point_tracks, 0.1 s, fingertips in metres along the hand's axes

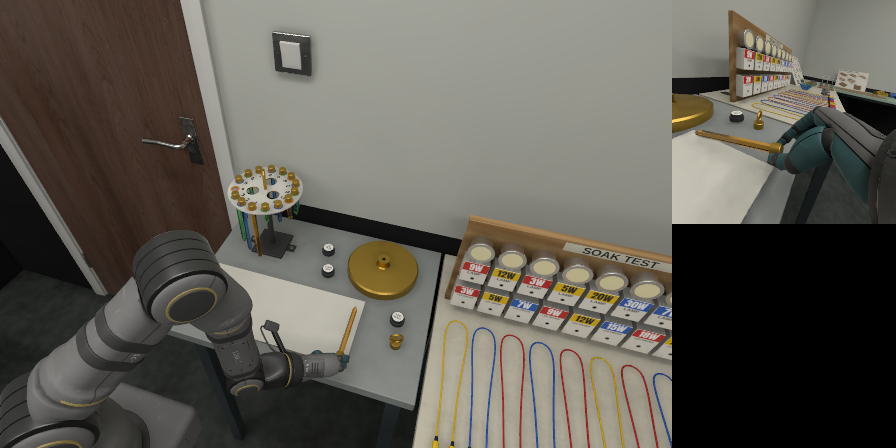R 6 276 861, 35 16 92, 94 1 -35, 3, tips 13 27 105, 13 51 105, 5 34 54. Base. Camera 847, 1 -72 -69
0: (315.3, 365.4, 0.750)
1: (332.7, 355.4, 0.865)
2: (343.3, 356.8, 0.857)
3 thumb: (0.013, 0.027, 0.105)
4 index: (0.013, 0.051, 0.105)
5 middle: (0.005, 0.034, 0.054)
base: (0.000, 0.000, 0.000)

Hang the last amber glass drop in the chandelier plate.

0: (327.5, 339.5, 0.741)
1: (339.6, 334.1, 0.857)
2: (349.0, 334.6, 0.852)
3 thumb: (0.014, 0.040, 0.100)
4 index: (0.015, 0.037, 0.100)
